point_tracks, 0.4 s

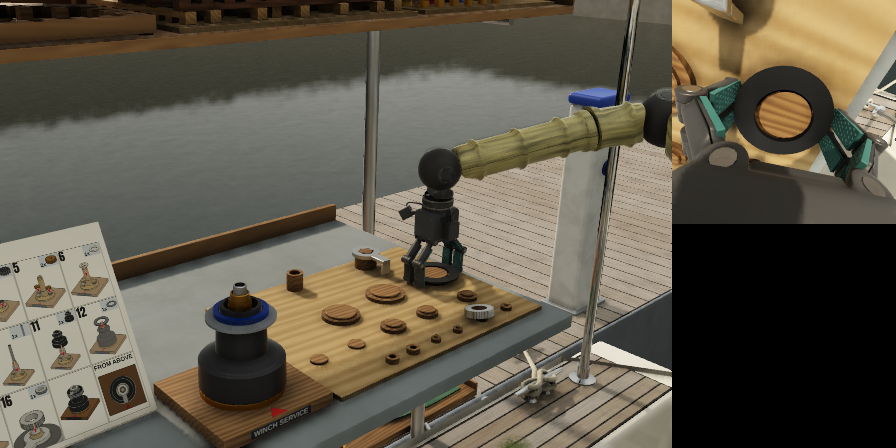R 205 106 1657, -1 94 35, 75 -22 62, 105. Camera 684, 1 -94 -34
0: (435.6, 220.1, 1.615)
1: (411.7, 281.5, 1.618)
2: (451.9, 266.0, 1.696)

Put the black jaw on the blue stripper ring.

0: (430.8, 207.3, 1.585)
1: (407.1, 269.5, 1.590)
2: (446.8, 254.9, 1.664)
